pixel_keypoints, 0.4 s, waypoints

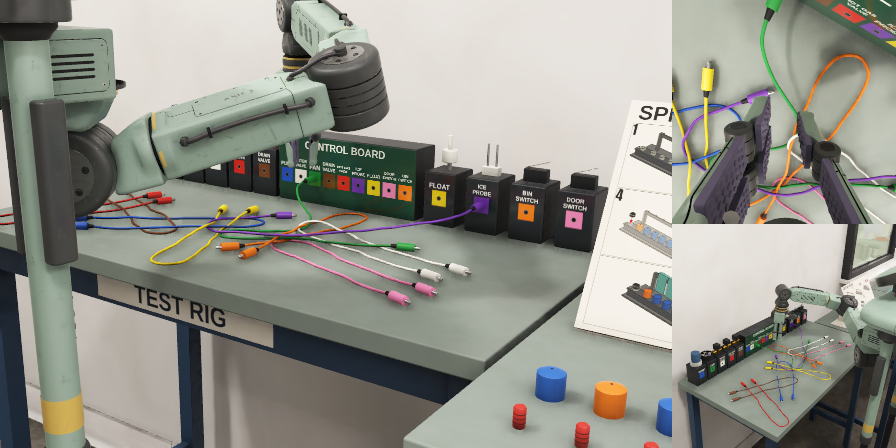R -58 -121 1492, 1 94 33, 99 4 -14, 22. Base. Camera 394, 1 -96 -26

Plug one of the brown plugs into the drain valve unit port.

R392292538382390534405390540 B500500500
